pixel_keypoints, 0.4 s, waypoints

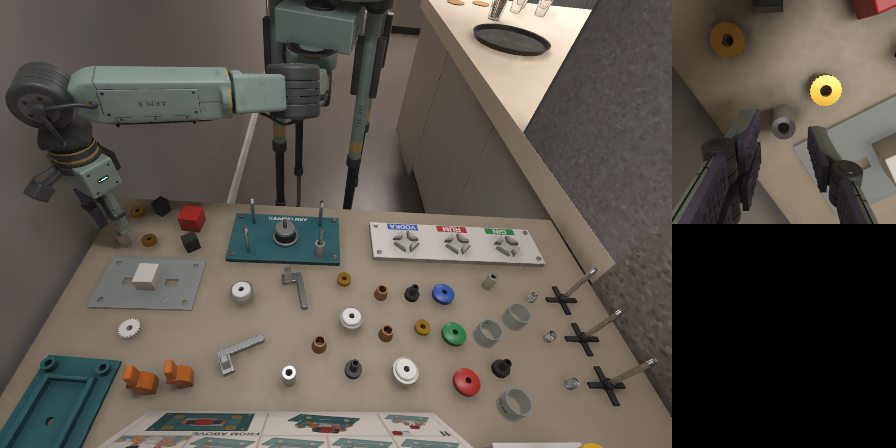R -417 -7 642, -9 68 73, 87 41 -27, 35. Base. Camera 571, 9 -68 -73

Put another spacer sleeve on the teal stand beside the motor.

R260444547276504540295522541
